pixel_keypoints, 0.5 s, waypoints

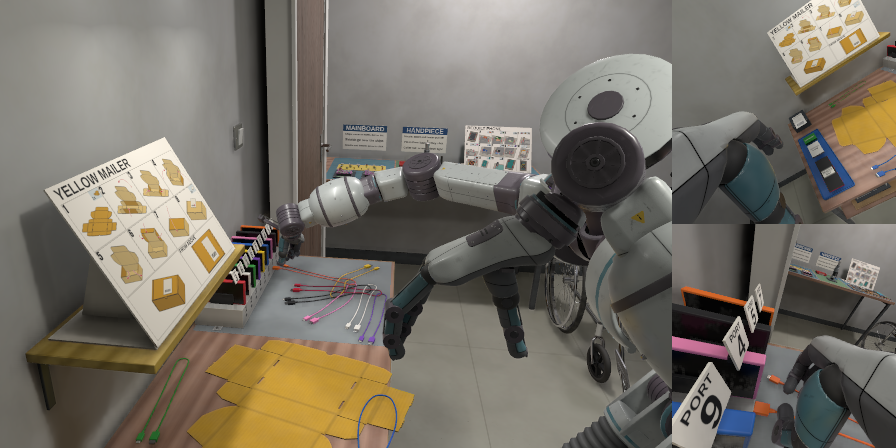R -181 139 1860, -26 88 40, 37 -30 88, 6, tips 24 39 133, 26 77 135, 9 55 92. L 145 141 626, -2 94 35, 100 4 -6, 119, tips 21 14 152, 30 -130 154, 6 -130 154. Base. Camera 825, 2 -94 -35

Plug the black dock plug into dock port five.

R467514522458558521463553525t500500500i500500499m500500500 L630536501
